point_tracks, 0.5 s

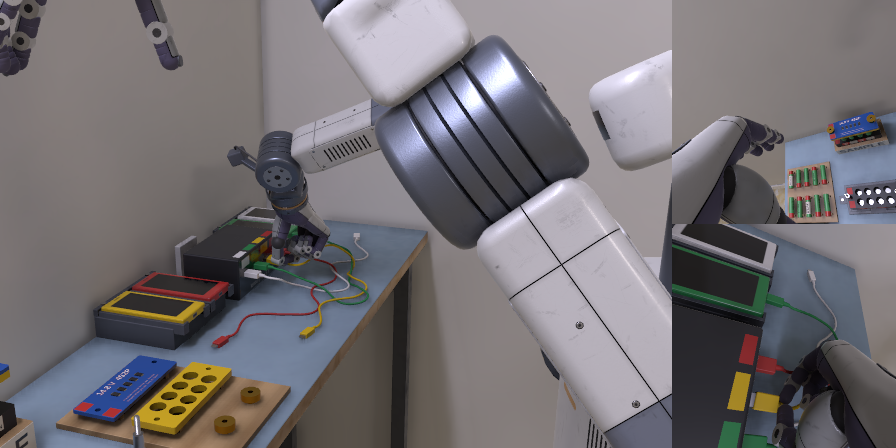R -85 72 1384, -26 93 28, 59 -8 81, 0, tips 15 38 106, 19 53 108, 7 44 65, -10 42 58, -21 41 53. L -186 -129 628, 0 95 32, 100 -1 4, 96, tips 15 12 123, 21 -106 124, 4 -106 125, -13 -107 122, -28 -104 102. Base. Camera 1337, 0 -95 -32
0: (302.0, 199.4, 1.351)
1: (280.7, 266.6, 1.376)
2: (288.2, 265.2, 1.392)
3: (0.015, 0.038, 0.106)
4: (0.019, 0.053, 0.108)
5: (0.007, 0.044, 0.065)
6: (-0.010, 0.042, 0.058)
7: (-0.021, 0.041, 0.053)
10: (75.4, -115.6, 0.590)
11: (167.6, 53.3, 0.630)
12: (14.5, 54.2, 0.626)
13: (0.015, 0.012, 0.123)
14: (0.021, -0.106, 0.124)
15: (0.004, -0.106, 0.125)
16: (-0.013, -0.107, 0.122)
17: (-0.028, -0.104, 0.102)
base: (0.000, 0.000, 0.000)

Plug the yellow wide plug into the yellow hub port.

0: (300.3, 198.2, 1.358)
1: (277.2, 265.6, 1.376)
2: (284.8, 264.9, 1.392)
3: (0.018, 0.044, 0.103)
4: (0.020, 0.045, 0.104)
5: (0.007, 0.045, 0.063)
6: (-0.010, 0.043, 0.056)
7: (-0.021, 0.041, 0.052)
10: (73.7, -114.7, 0.590)
11: (166.2, 54.0, 0.630)
12: (13.1, 55.0, 0.626)
